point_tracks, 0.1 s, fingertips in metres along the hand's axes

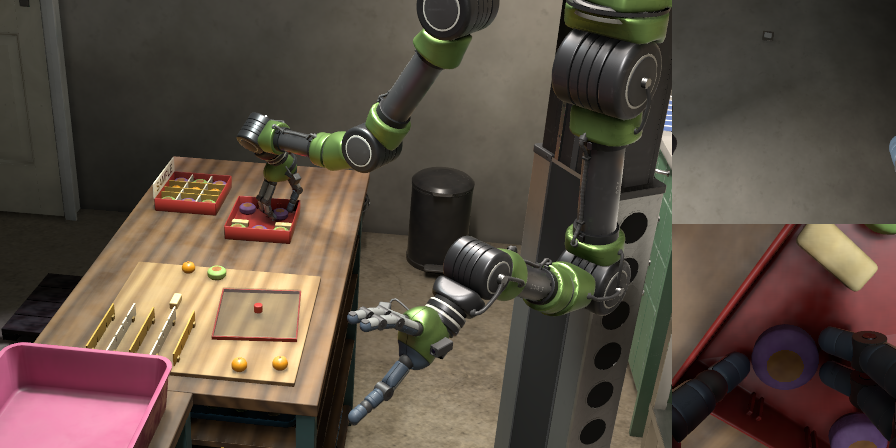R -141 -35 2288, -3 89 45, -78 26 -57, 42, tips 0 -30 145, 12 29 147, -12 29 147. L 32 187 1168, -74 28 -61, -4 89 45, 126, tips 0 75 145, 12 -74 147, -12 -74 147. Base. Camera 1023, 3 -89 -45
0: (279.5, 165.4, 2.234)
1: (289.1, 206.0, 2.305)
2: (269.4, 212.2, 2.270)
3 thumb: (0.000, -0.030, 0.145)
4 index: (0.012, 0.029, 0.147)
5 middle: (-0.012, 0.029, 0.147)
10: (423.1, 334.6, 1.242)
11: (357.5, 412.7, 1.201)
12: (362.9, 319.6, 1.136)
13 thumb: (0.000, 0.075, 0.145)
14 index: (0.012, -0.074, 0.147)
15 middle: (-0.012, -0.074, 0.147)
base: (0.000, 0.000, 0.000)

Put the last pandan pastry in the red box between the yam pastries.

0: (276.9, 165.5, 2.228)
1: (288.9, 204.7, 2.304)
2: (269.0, 212.2, 2.270)
3 thumb: (0.000, -0.029, 0.145)
4 index: (0.012, 0.030, 0.147)
5 middle: (-0.012, 0.028, 0.147)
10: (423.1, 334.5, 1.242)
11: (357.5, 412.5, 1.201)
12: (362.9, 319.4, 1.136)
